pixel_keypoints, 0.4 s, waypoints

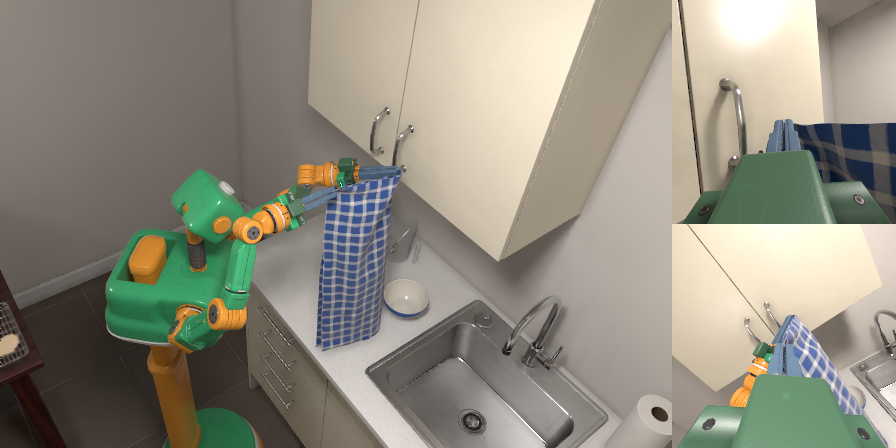R -13 -73 1448, 79 -38 48, 41 91 4, 3. L 143 -132 1528, 95 -4 -30, -20 67 -72, 2. Camera 1597, 7 -72 -69

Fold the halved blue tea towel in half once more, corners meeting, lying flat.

R446467524483434529485442529 L499406521544410530544405526
